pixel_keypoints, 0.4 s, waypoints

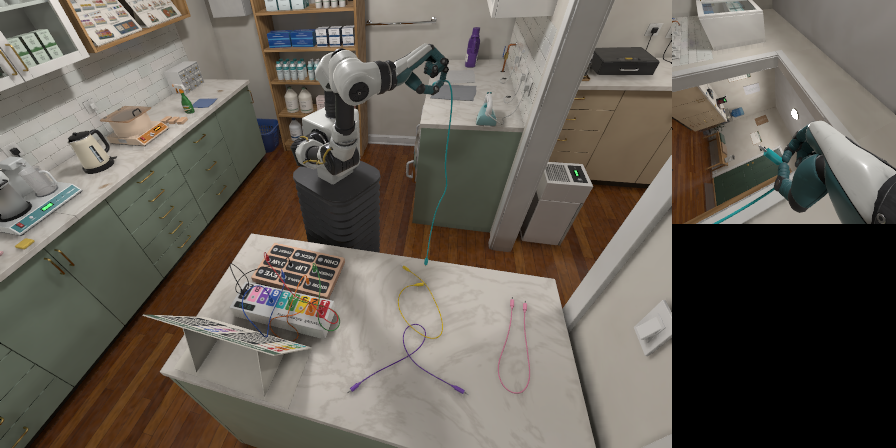R 251 -323 728, 90 37 22, 39 -92 -4, 0, tips 18 39 106, 19 53 108, 7 45 64, -10 43 57, -22 42 52. Base. Camera 1898, -9 -73 -68

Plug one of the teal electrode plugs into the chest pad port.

Rt502512493i503488492m500500500r500499500l500500499 B522516431
